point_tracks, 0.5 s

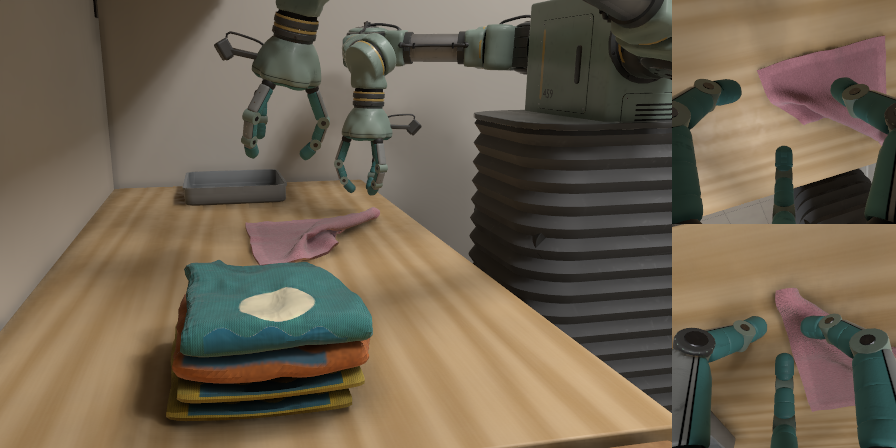R 55 -75 1214, -4 97 23, -49 19 -85, 34, tips 0 -25 147, 22 12 147, -21 13 147. L -90 -117 902, -22 89 40, -47 -46 75, 81, tips 0 51 146, 41 -24 146, -41 -24 147. Base. Camera 289, 0 -97 -24
0: (366.5, 121.9, 1.186)
1: (369.7, 182.6, 1.237)
2: (357.2, 186.3, 1.191)
3: (0.000, -0.025, 0.147)
4: (0.022, 0.012, 0.147)
5: (-0.021, 0.013, 0.147)
10: (288.3, 59.0, 0.854)
11: (259.3, 129.8, 0.941)
12: (287.2, 154.9, 0.864)
13: (0.000, 0.051, 0.146)
14: (0.041, -0.024, 0.146)
15: (-0.041, -0.024, 0.147)
base: (0.000, 0.000, 0.000)

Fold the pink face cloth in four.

0: (358.2, 114.4, 1.182)
1: (360.2, 175.5, 1.234)
2: (351.7, 179.3, 1.184)
10: (290.9, 68.8, 0.860)
11: (255.8, 140.7, 0.935)
12: (300.1, 163.3, 0.877)
13: (0.000, 0.047, 0.146)
14: (0.039, -0.022, 0.146)
15: (-0.039, -0.023, 0.146)
